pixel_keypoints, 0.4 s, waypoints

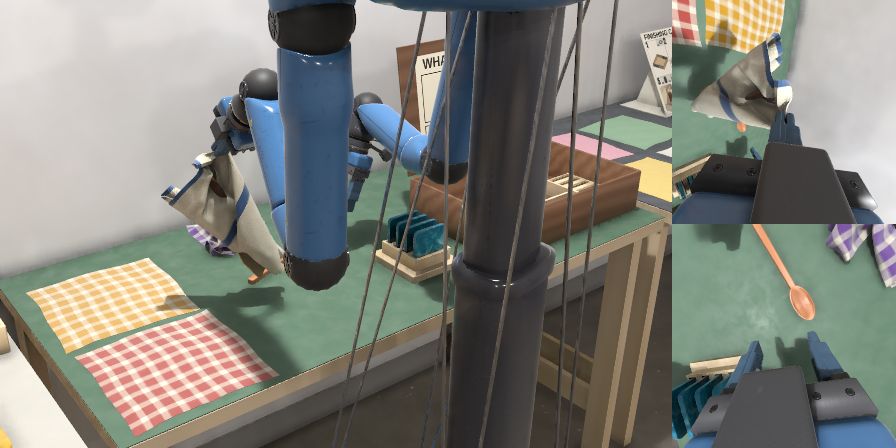R 6 -53 1911, -29 94 19, -59 -33 74, 66. L -220 -145 1572, -43 36 83, -40 -90 18, 2. Base. Camera 1678, -1 -91 -42

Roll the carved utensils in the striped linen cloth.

R517391500 L423340499399373500404392499 B500500500
